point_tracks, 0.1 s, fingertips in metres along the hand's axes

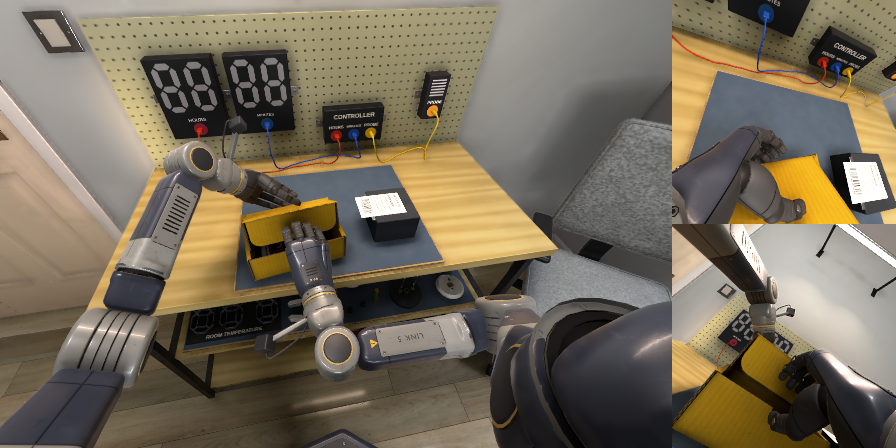R -88 48 580, -27 -22 94, -16 -95 -27, 42, tips 15 20 125, 23 80 126, 4 74 125, -13 74 122, -28 76 109. L -103 -61 666, 85 42 33, 24 25 -94, 67, tips 16 -6 124, 21 -87 125, 4 -87 125, -13 -87 122, -28 -89 109. Base. Head -20 46. Camera 554, 0 -70 -72
0: (302.0, 266.8, 0.467)
1: (295.7, 259.5, 0.588)
2: (289.6, 231.9, 0.572)
3 thumb: (0.015, 0.020, 0.125)
4 index: (0.023, 0.080, 0.126)
5 middle: (0.004, 0.074, 0.125)
6 ring: (-0.013, 0.074, 0.122)
7 little: (-0.028, 0.076, 0.109)
10: (244.4, 173.8, 0.626)
11: (294.0, 200.8, 0.625)
12: (290.5, 195.0, 0.706)
13 thumb: (0.016, -0.006, 0.124)
14 index: (0.021, -0.087, 0.125)
15 middle: (0.004, -0.087, 0.125)
16 ring: (-0.013, -0.087, 0.122)
17 little: (-0.028, -0.089, 0.109)
base: (0.000, 0.000, 0.000)
head: (-0.345, 0.797)

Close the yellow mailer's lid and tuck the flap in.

0: (302.5, 270.4, 0.475)
1: (296.4, 262.4, 0.596)
2: (290.6, 235.9, 0.580)
4 index: (0.022, 0.076, 0.126)
5 middle: (0.004, 0.074, 0.126)
7 little: (-0.027, 0.076, 0.109)
10: (245.7, 178.2, 0.631)
11: (294.8, 205.3, 0.631)
12: (291.1, 198.6, 0.711)
13 thumb: (0.014, -0.007, 0.124)
16 ring: (-0.012, -0.084, 0.122)
17 little: (-0.029, -0.089, 0.109)
